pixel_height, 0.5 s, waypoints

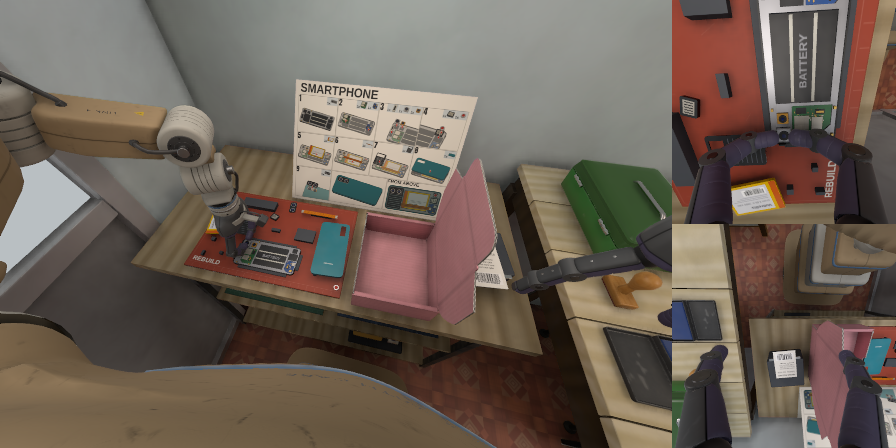R 290 266 91, 0 100 0, -97 0 25, 126, tips 0 -74 146, 0 74 147. L -226 527 326, 1 100 0, -22 0 -97, 9, tips 0 13 130, 0 -13 131. Base. Camera 542, 0 80 59, 100 0 0

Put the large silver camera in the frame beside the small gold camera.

R597300276 L246243015500500500508t500504500i500496500 B500500500
